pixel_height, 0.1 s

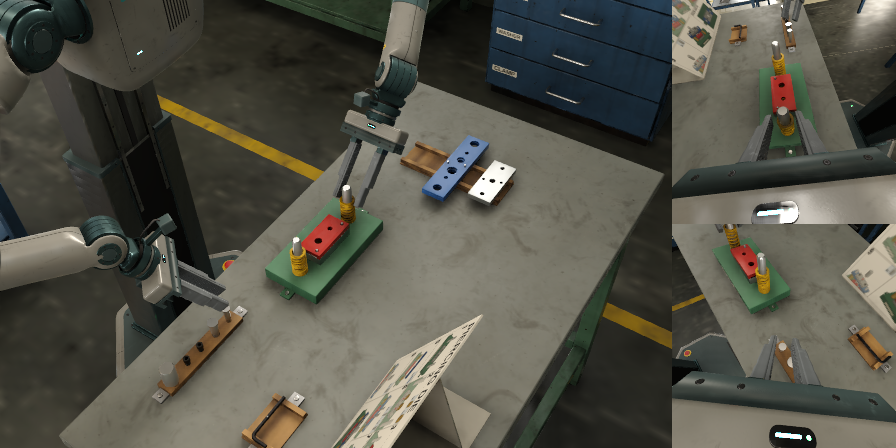R -282 1122 853, 58 80 15, 25 0 -97, 27. L -35 1122 1101, -40 72 -57, -81 0 58, 42. Base. Camera 1214, -4 74 67, 100 6 0

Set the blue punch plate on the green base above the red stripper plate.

R217295092 L361174135501500500509 B500500500
